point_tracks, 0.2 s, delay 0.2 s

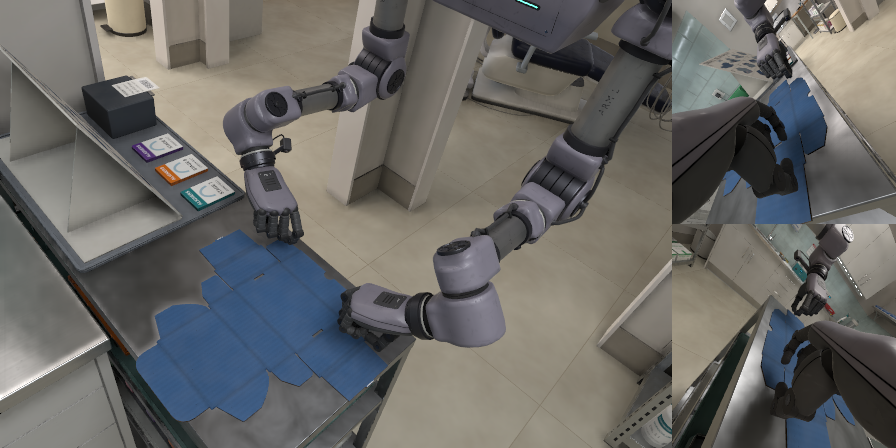R -111 29 939, -13 87 47, 60 45 -66, 14, tips 15 26 109, 23 67 109, 5 43 74, -11 40 66, -27 38 59. L 33 175 808, -39 66 64, 74 64 -21, 14, tips 16 -26 108, 23 -66 109, 5 -43 74, -11 -40 66, -27 -38 59. Base. Camera 697, 15 -72 -68
0: (281.0, 180.5, 0.882)
1: (271.6, 234.3, 0.950)
2: (280.9, 242.6, 0.927)
3: (0.015, 0.026, 0.109)
4: (0.023, 0.067, 0.109)
5: (0.005, 0.043, 0.074)
6: (-0.011, 0.040, 0.066)
7: (-0.027, 0.038, 0.059)
10: (389.7, 287.7, 0.731)
11: (363.4, 337.4, 0.805)
12: (347.7, 323.1, 0.812)
13: (0.016, -0.026, 0.108)
14: (0.023, -0.066, 0.109)
15: (0.005, -0.043, 0.074)
16: (-0.011, -0.040, 0.066)
17: (-0.027, -0.038, 0.059)
base: (0.000, 0.000, 0.000)

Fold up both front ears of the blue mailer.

0: (281.6, 180.0, 0.880)
1: (271.5, 233.3, 0.948)
2: (280.9, 241.9, 0.926)
3: (0.015, 0.026, 0.108)
7: (-0.027, 0.037, 0.060)
10: (402.2, 277.7, 0.753)
11: (376.5, 327.6, 0.825)
12: (361.1, 314.0, 0.833)
13: (0.015, -0.026, 0.108)
14: (0.023, -0.066, 0.110)
15: (0.005, -0.043, 0.075)
16: (-0.011, -0.040, 0.067)
